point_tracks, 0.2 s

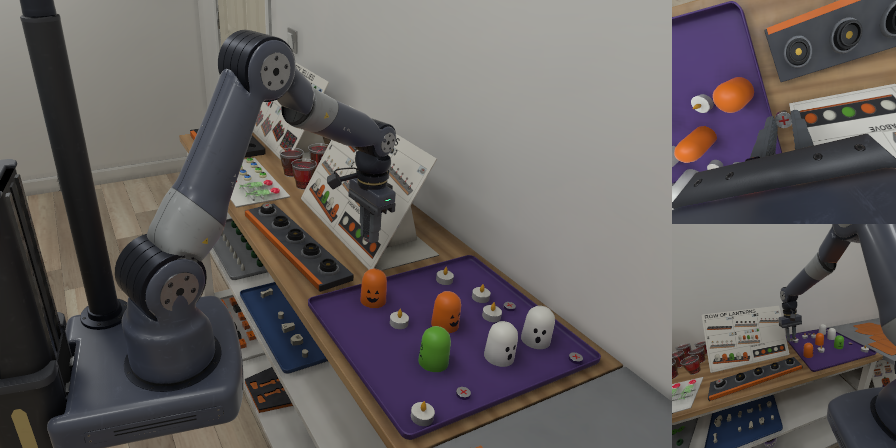R 74 21 1247, -2 88 48, -52 -42 74, 23. Base. Camera 738, 2 -87 -48
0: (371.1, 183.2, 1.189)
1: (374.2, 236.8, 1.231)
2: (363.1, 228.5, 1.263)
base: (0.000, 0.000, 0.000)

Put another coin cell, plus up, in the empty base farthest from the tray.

0: (351.4, 175.1, 1.218)
1: (354.1, 227.0, 1.263)
2: (345.2, 220.2, 1.290)
